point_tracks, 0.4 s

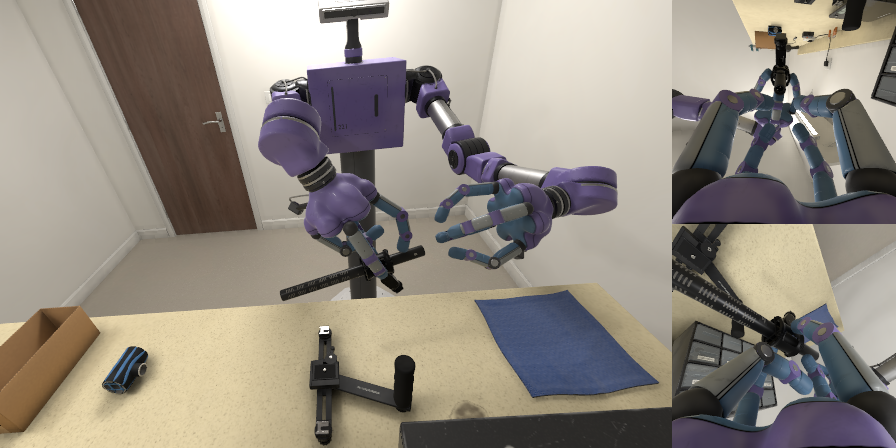R 72 66 560, 53 75 40, 84 -53 -11, 1, tips 0 34 121, 29 -1 186, 0 55 179, -27 -1 185. L 211 18 550, -96 29 -4, 30 94 -18, 46, tips 0 33 179, 33 0 179, 0 -33 179, -33 0 179. Camera 600, -8 -84 -53
0: (340.3, 209.2, 0.512)
1: (368.8, 261.6, 0.561)
2: (378.6, 255.7, 0.559)
3: (0.000, 0.034, 0.121)
4: (0.029, -0.001, 0.186)
5: (0.000, 0.055, 0.179)
6: (-0.027, -0.001, 0.185)
10: (511.1, 213.7, 0.556)
11: (456.8, 250.0, 0.544)
12: (443.7, 215.9, 0.556)
13: (0.000, 0.033, 0.179)
14: (0.033, 0.000, 0.179)
15: (0.000, -0.033, 0.179)
16: (-0.033, 0.000, 0.179)

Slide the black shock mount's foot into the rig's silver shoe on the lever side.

0: (342.4, 226.6, 0.539)
1: (352.7, 280.7, 0.590)
2: (363.1, 277.6, 0.590)
3: (0.000, 0.034, 0.122)
4: (0.019, 0.000, 0.182)
6: (-0.018, 0.000, 0.182)
10: (542.5, 203.9, 0.553)
11: (493.3, 244.4, 0.537)
12: (475.7, 211.1, 0.552)
13: (0.000, 0.032, 0.179)
